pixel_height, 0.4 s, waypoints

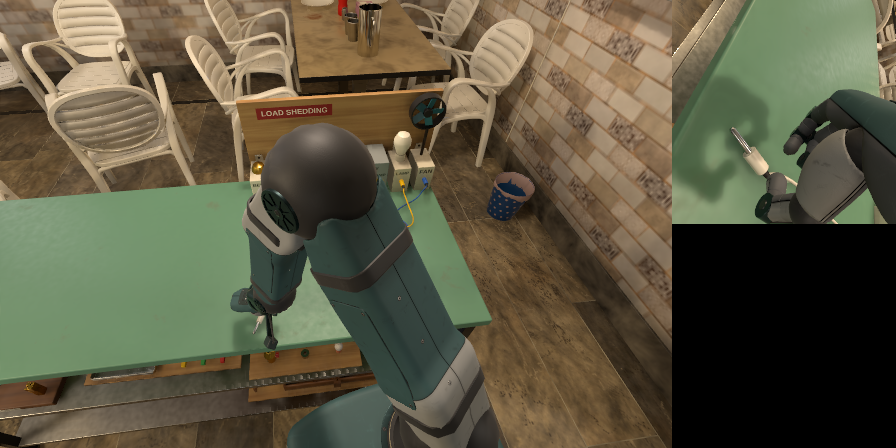R -181 738 373, 20 94 28, -96 12 25, 13, tips 17 27 106, 17 67 107, 6 43 74. Base. Head -15 49. Camera 769, 0 75 66, 100 0 0

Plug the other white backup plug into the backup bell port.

R262314003501498500499t500500500i500499500m500500500 B500500499
